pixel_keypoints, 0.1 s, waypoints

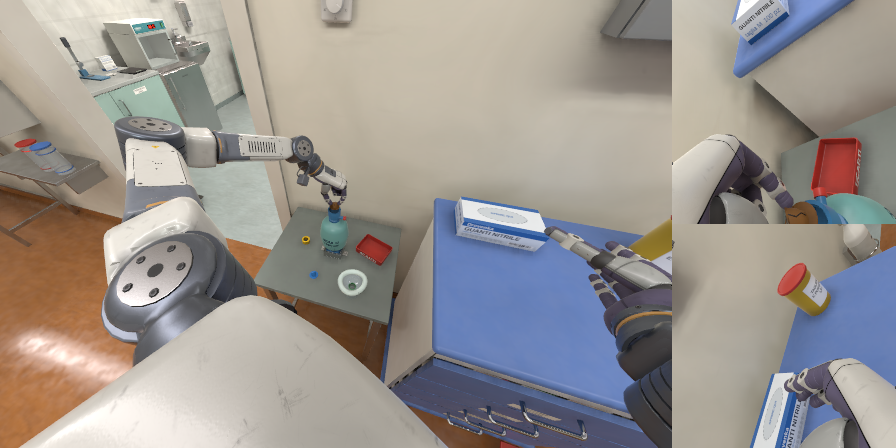R 357 27 321, -5 -60 80, 94 23 24, 96, tips 15 -12 123, 21 106 124, 4 106 125, -13 107 122, -28 104 102. L -4 -76 774, 0 63 77, -100 3 -2, 6, tips 15 -32 124, 16 -62 125, 6 -43 69, -10 -41 61, -21 -40 55. Base. Head 46 48. Camera 1530, 0 -67 -74

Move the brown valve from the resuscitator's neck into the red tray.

R855645500 L498420487495462490501463489t500498499i500502499m500500500r500500500l501500500 B500500500 E499499
